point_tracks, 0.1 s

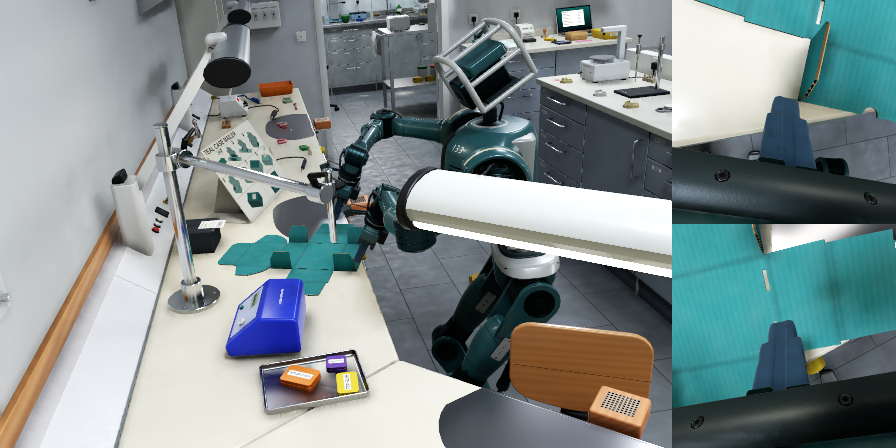R -1 -27 1988, -29 85 44, 22 -39 89, 0. L 63 93 1779, -34 79 51, 22 -47 86, 0. Base. Camera 1715, -8 -92 -39
0: (346.3, 180.8, 1.935)
1: (334.1, 215.7, 1.979)
2: (335.5, 213.3, 1.997)
10: (373.8, 222.6, 1.717)
11: (358.3, 254.5, 1.787)
12: (357.0, 258.2, 1.770)
base: (0.000, 0.000, 0.000)

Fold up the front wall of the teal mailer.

0: (346.4, 180.9, 1.936)
1: (334.1, 215.9, 1.980)
2: (335.5, 213.5, 1.998)
10: (381.4, 219.5, 1.738)
11: (365.3, 253.0, 1.801)
12: (364.0, 256.1, 1.783)
